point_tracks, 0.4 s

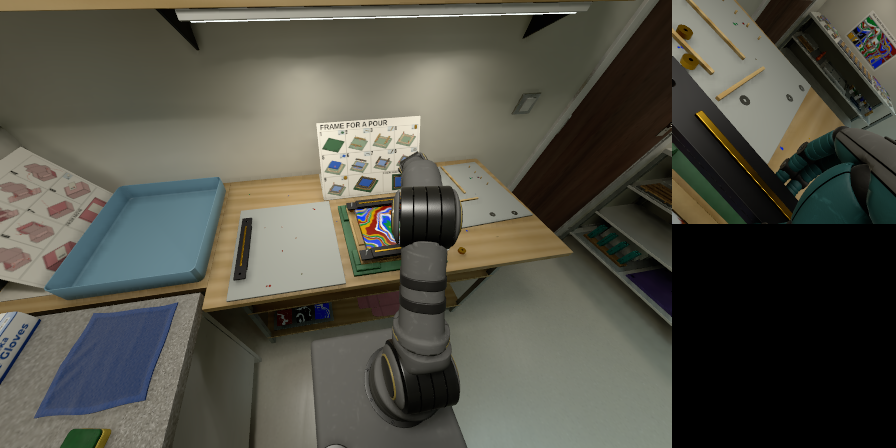R 310 -48 754, 0 66 75, 99 -12 11, 32, tips 14 16 104, 18 60 105, 3 61 105. Base. Head -9 49. Camera 654, 0 -66 -75
0: (439.6, 179.8, 0.664)
1: (419.9, 209.5, 0.751)
2: (434.3, 207.7, 0.757)
3: (0.014, 0.016, 0.104)
4: (0.018, 0.060, 0.105)
5: (0.003, 0.061, 0.105)
base: (0.000, 0.000, 0.000)
head: (-0.150, 0.850)

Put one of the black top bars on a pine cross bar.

0: (430.2, 186.1, 0.706)
1: (415.2, 214.2, 0.791)
2: (424.9, 212.8, 0.795)
3: (0.015, 0.028, 0.102)
4: (0.017, 0.053, 0.103)
5: (0.003, 0.059, 0.105)
head: (-0.149, 0.848)
